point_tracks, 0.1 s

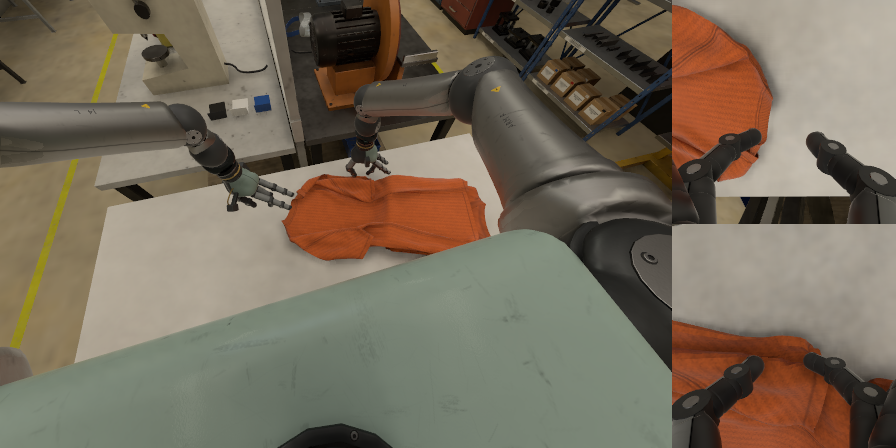R 100 -199 872, 3 43 90, 99 -16 5, 35, tips 0 -27 145, 23 103 129, 0 25 147, -23 100 132. L -236 -65 706, 21 44 87, -97 1 23, 40, tips 0 29 145, 23 -103 129, 0 -28 147, -23 -103 129. Base. Camera 740, 0 -44 -90
0: (363.3, 149.5, 0.764)
1: (353.7, 172.9, 0.871)
2: (367.6, 170.8, 0.873)
3: (0.000, -0.027, 0.145)
4: (0.023, 0.103, 0.129)
5: (0.000, 0.025, 0.147)
6: (-0.023, 0.100, 0.132)
10: (237.6, 179.3, 0.602)
11: (251.6, 202.8, 0.713)
12: (268.6, 202.2, 0.700)
13: (0.000, 0.029, 0.145)
14: (0.023, -0.103, 0.129)
15: (0.000, -0.028, 0.147)
16: (-0.023, -0.103, 0.129)
base: (0.000, 0.000, 0.000)

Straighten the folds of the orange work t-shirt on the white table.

0: (362.6, 153.6, 0.781)
1: (353.3, 176.2, 0.888)
2: (366.8, 174.1, 0.890)
4: (0.023, 0.102, 0.129)
6: (-0.023, 0.103, 0.129)
10: (237.6, 179.4, 0.602)
11: (251.6, 202.8, 0.713)
12: (268.8, 202.2, 0.699)
13: (0.000, 0.030, 0.145)
15: (0.000, -0.028, 0.146)
